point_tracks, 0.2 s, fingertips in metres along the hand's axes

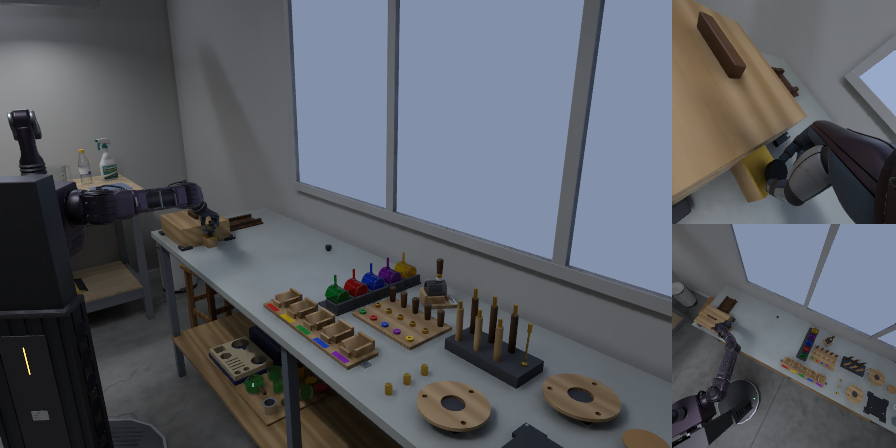R -540 29 2083, 2 95 31, 54 -27 80, 14, tips 13 21 104, 12 57 105, 5 38 58, -8 34 53, -18 34 47. Base. Camera 732, -2 -95 -31
0: (206.2, 202.9, 2.046)
1: (206.1, 231.0, 2.069)
2: (212.1, 228.7, 2.096)
3 thumb: (0.013, 0.021, 0.104)
4 index: (0.012, 0.057, 0.105)
5 middle: (0.005, 0.038, 0.058)
6 ring: (-0.008, 0.034, 0.053)
7 little: (-0.018, 0.034, 0.047)
base: (0.000, 0.000, 0.000)

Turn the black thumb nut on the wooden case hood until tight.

0: (206.0, 202.7, 2.046)
1: (205.5, 231.0, 2.067)
2: (212.3, 228.5, 2.098)
3 thumb: (0.010, 0.018, 0.104)
4 index: (0.015, 0.060, 0.105)
